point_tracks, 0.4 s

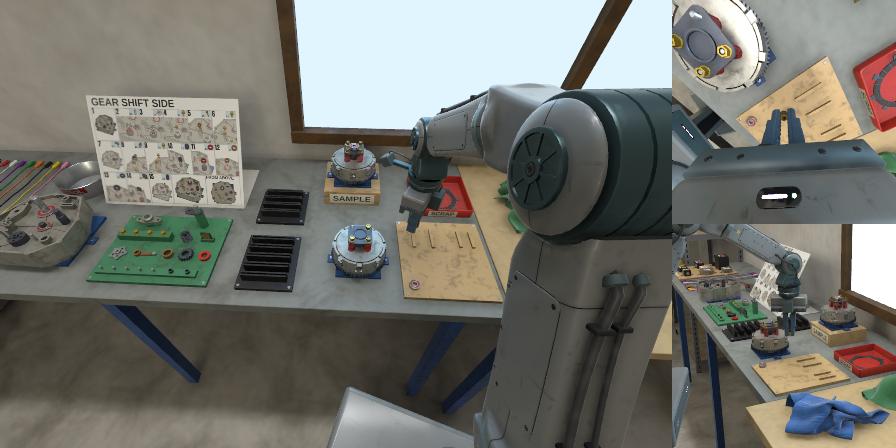R 179 2 698, 1 70 72, 54 -61 58, 9. Base. Head 21 46. Camera 617, 0 -69 -72
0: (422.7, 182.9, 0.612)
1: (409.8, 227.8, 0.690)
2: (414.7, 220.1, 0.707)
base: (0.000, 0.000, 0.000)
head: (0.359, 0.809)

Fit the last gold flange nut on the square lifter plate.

0: (404.7, 174.0, 0.595)
1: (397.8, 219.9, 0.675)
2: (394.3, 213.9, 0.689)
head: (0.356, 0.809)
